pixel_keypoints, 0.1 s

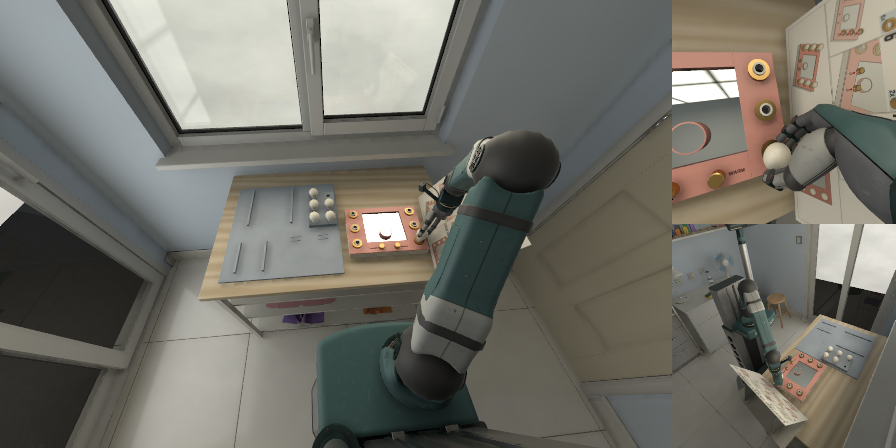R 322 33 843, -44 81 38, 59 -5 81, 44, tips 15 17 125, 24 76 126, 6 76 126. Base. Head -5 52. Camera 1528, 0 -62 -79

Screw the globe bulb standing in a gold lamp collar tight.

R595465515586516489584508511t500500500i500500500m500500500 B500500500
